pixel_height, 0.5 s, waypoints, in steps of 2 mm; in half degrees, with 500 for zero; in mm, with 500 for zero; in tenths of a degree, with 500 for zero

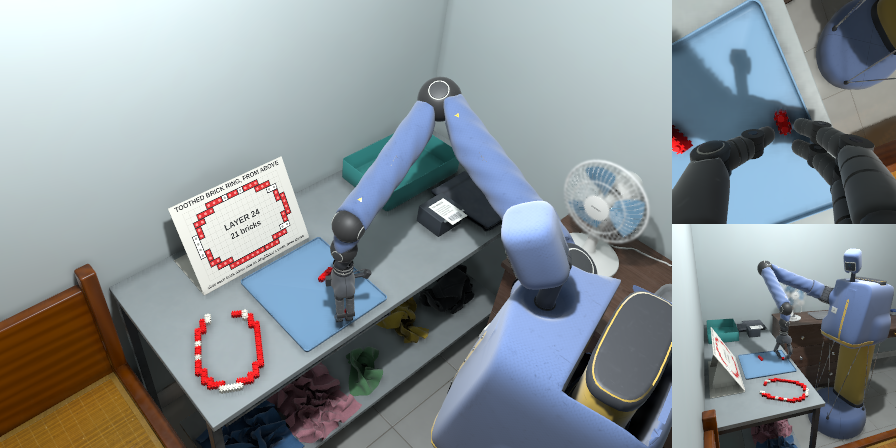R 65 1503 1196, 1 100 0, 20 0 -98, 23, tips 0 -24 177, 15 22 179, -15 22 178. Base. Camera 2320, 2 69 72, 100 -3 0

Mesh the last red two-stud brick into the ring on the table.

R340310403500500500499t500502500i500497499m500498500 B500500500
